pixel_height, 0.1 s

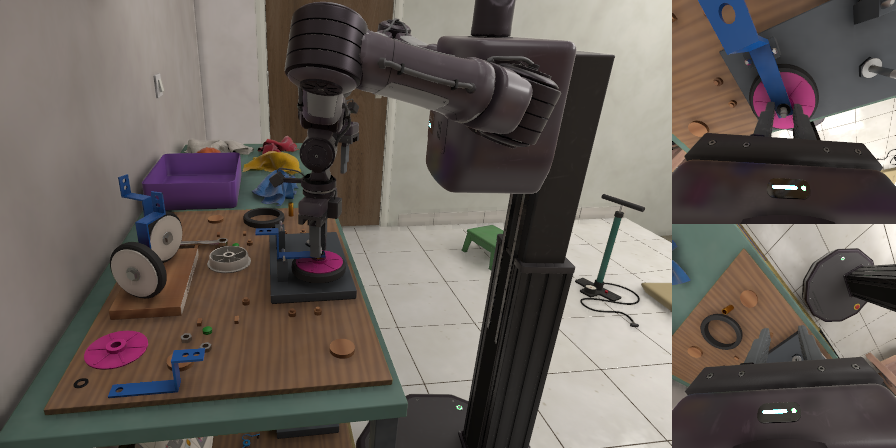R 5 347 1174, 0 100 0, 90 0 -45, 41. L -28 432 862, 0 100 0, 29 0 96, 26. Base. Camera 531, 1 40 92, 100 -2 0

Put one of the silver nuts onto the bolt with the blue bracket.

R334166184 L317243108500500500500 B500500500
